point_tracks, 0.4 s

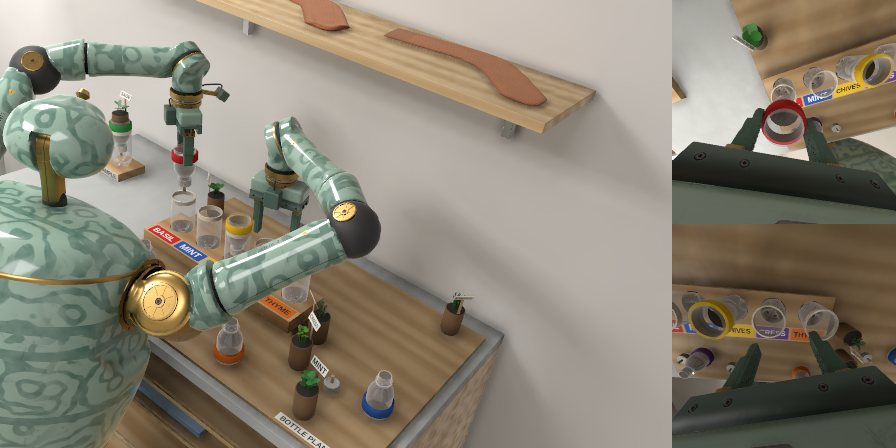R -126 15 1365, -15 84 52, 93 29 -21, 68. L -338 -157 1475, -14 84 52, 37 54 -76, 54. Base. Camera 929, 15 -84 -52
0: (280.2, 179.5, 1.303)
1: (255.0, 224.1, 1.375)
2: (293.6, 236.5, 1.356)
10: (185.3, 102.6, 1.412)
11: (187.4, 160.5, 1.446)
12: (180.7, 145.4, 1.503)
base: (0.000, 0.000, 0.000)

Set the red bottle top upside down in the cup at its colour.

0: (280.3, 179.6, 1.303)
1: (255.1, 224.2, 1.375)
2: (293.7, 236.6, 1.356)
10: (185.1, 116.9, 1.431)
11: (187.0, 173.5, 1.466)
12: (180.6, 158.6, 1.521)
